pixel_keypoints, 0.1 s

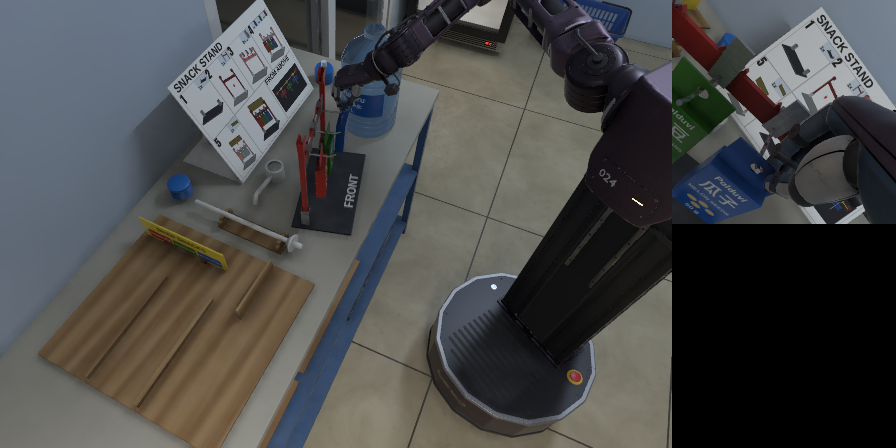R 21 -280 1102, -12 50 86, -98 -19 -2, 0, tips 12 35 105, 20 45 105, 6 44 106, -8 36 47, -18 35 43. Base. Camera 962, 0 -57 -82

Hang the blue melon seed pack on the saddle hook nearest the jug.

R514261503510323503502320502t501513495i499493497m499492496r500499501l500499501 B500500500
